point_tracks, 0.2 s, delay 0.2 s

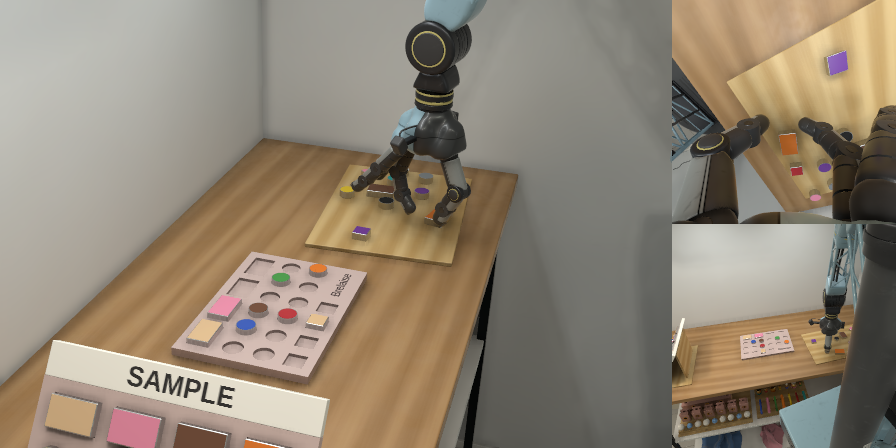R 148 -29 1454, -3 89 46, -74 -32 58, 39, tips 0 -32 176, 30 122 159, 0 30 179, -30 124 157. Camera 694, 3 -89 -46
0: (429.7, 138.6, 1.399)
1: (438.4, 211.4, 1.437)
2: (409.9, 200.4, 1.471)
3: (0.000, -0.032, 0.176)
4: (0.030, 0.122, 0.159)
5: (0.000, 0.030, 0.179)
6: (-0.030, 0.124, 0.157)

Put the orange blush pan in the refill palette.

0: (444.6, 129.6, 1.449)
1: (454.4, 199.3, 1.490)
2: (423.0, 190.9, 1.517)
4: (0.030, 0.126, 0.155)
